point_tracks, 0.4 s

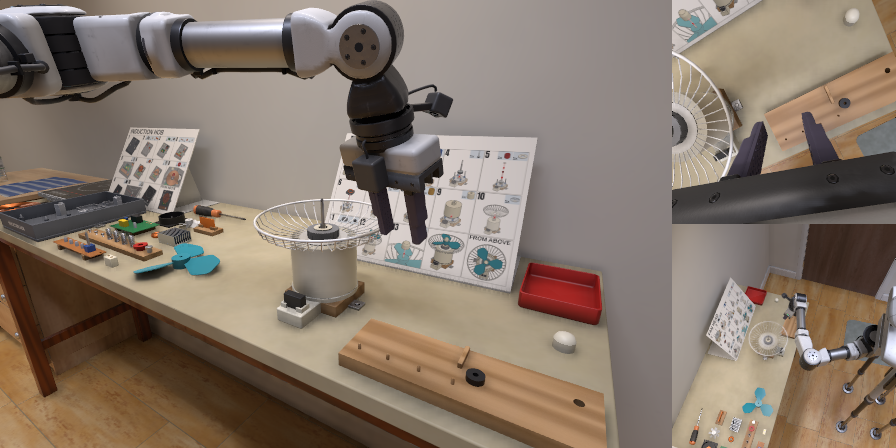R 85 5 469, 24 83 50, 69 21 -69, 41. Base. Camera 1140, -3 -95 -32
0: (384.4, 139.2, 0.409)
1: (382.4, 222.1, 0.490)
2: (420.9, 232.6, 0.448)
base: (0.000, 0.000, 0.000)

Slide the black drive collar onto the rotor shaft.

0: (433.7, 172.8, 0.351)
1: (417.5, 254.6, 0.439)
2: (463.8, 262.9, 0.413)
